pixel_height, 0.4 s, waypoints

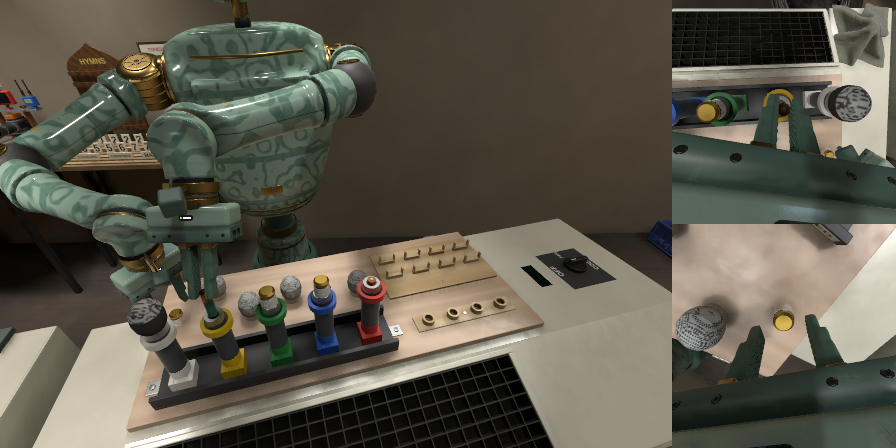R -354 474 403, 0 100 1, -52 0 -85, 45. L -202 316 296, -1 90 -43, -100 0 3, 13. Base. Camera 523, -2 58 82, 100 4 0

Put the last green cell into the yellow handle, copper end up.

R169304050 L204294196500500500487 B500500500
